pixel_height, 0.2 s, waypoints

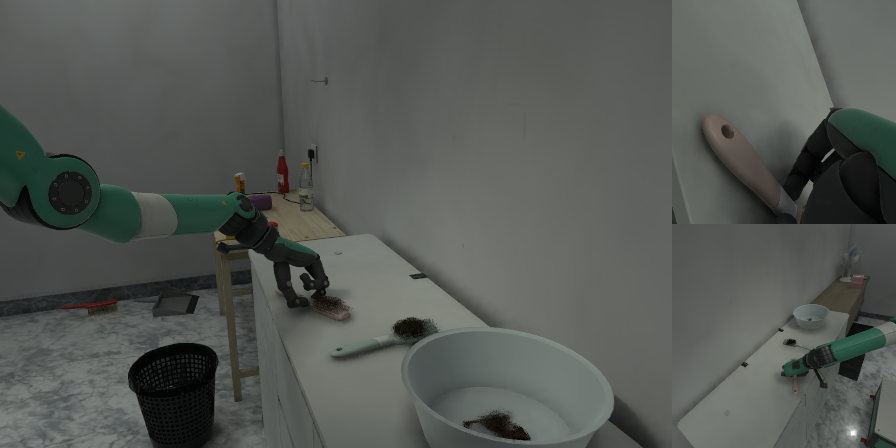R -63 472 1001, 34 88 -32, 69 0 72, 5, tips 24 38 133, 27 73 135, 9 55 84. Camera 477, -1 28 96, 100 3 0

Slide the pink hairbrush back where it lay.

R314303007500496500495t501505498i501494498m500500497
